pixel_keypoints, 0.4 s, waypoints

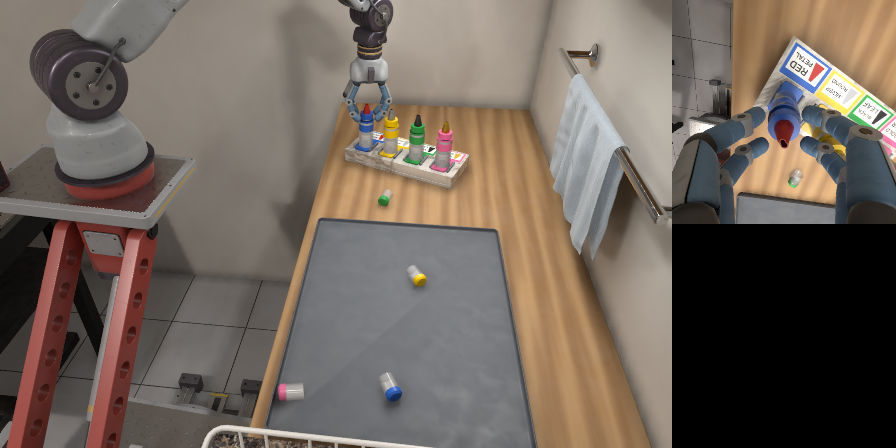R 79 -285 1377, 0 80 60, 100 -4 6, 36, tips 18 -26 146, 18 26 146, -18 25 147, -18 -25 147. Base. Camera 739, -1 -80 -60

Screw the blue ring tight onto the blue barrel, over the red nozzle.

R533265502527338490535328512t500500500i500500500m500500500r500500500 B500500500
